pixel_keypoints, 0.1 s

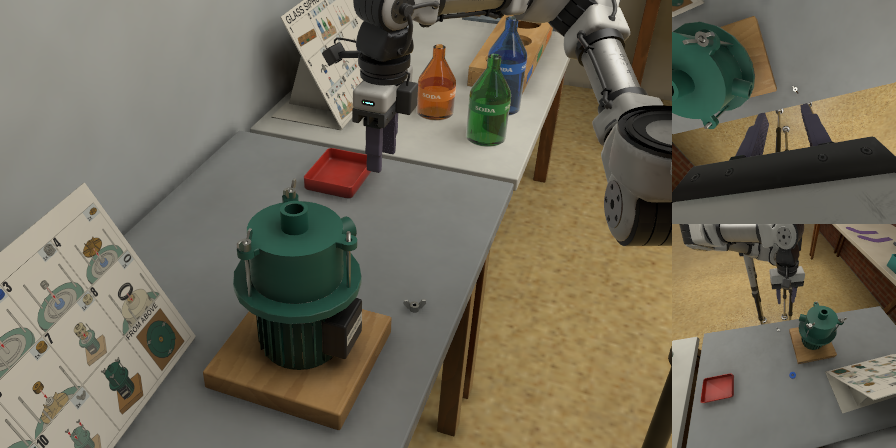R 66 -101 1091, 1 82 58, 40 -53 74, 46. Base. Camera 845, -1 -82 -57

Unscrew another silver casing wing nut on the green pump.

R524280494507409500539384489
